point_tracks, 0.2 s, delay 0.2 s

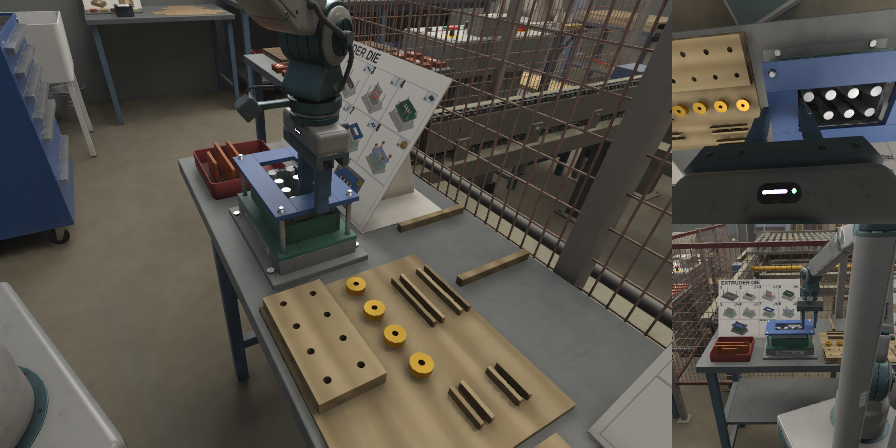R -33 -40 593, -4 82 58, -47 -53 71, 40. Base. Camera 427, 3 -82 -57
0: (313.6, 117.7, 0.524)
1: (321.8, 205.8, 0.572)
2: (304.3, 186.6, 0.614)
base: (0.000, 0.000, 0.000)

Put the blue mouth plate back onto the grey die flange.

0: (314.1, 119.4, 0.523)
1: (319.7, 204.7, 0.578)
2: (306.3, 189.6, 0.610)
